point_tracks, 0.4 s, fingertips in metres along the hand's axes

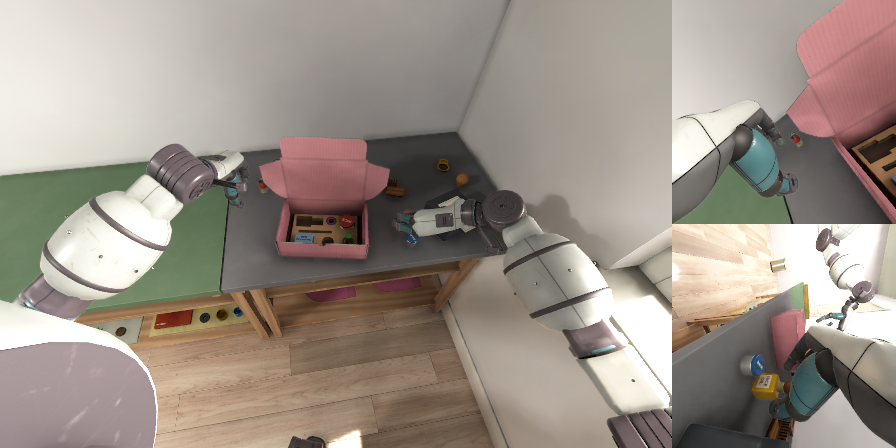R 211 -15 829, -28 -14 95, -95 19 -25, 37, tips 21 18 154, 21 97 155, 9 54 93. L -254 -91 772, 1 46 89, -4 89 -46, 34, tips 21 -20 154, 22 -95 155, 9 -54 93. Base. Camera 711, 0 -61 -79
0: (433.0, 223.7, 0.715)
1: (416.6, 215.9, 0.836)
2: (399.2, 219.6, 0.822)
3 thumb: (0.021, 0.018, 0.154)
4 index: (0.021, 0.097, 0.155)
5 middle: (0.009, 0.054, 0.093)
10: (225.4, 160.2, 0.666)
11: (238.8, 197.9, 0.760)
12: (242.6, 181.1, 0.784)
13 thumb: (0.021, -0.020, 0.154)
14 index: (0.022, -0.095, 0.155)
15 middle: (0.009, -0.054, 0.093)
base: (0.000, 0.000, 0.000)

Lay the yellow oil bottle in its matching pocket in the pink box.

0: (431.9, 226.4, 0.726)
1: (416.0, 218.3, 0.847)
2: (398.9, 221.8, 0.833)
3 thumb: (0.021, 0.019, 0.154)
10: (225.2, 160.1, 0.665)
11: (238.7, 197.7, 0.759)
12: (242.5, 181.0, 0.784)
13 thumb: (0.021, -0.021, 0.154)
15 middle: (0.009, -0.054, 0.092)
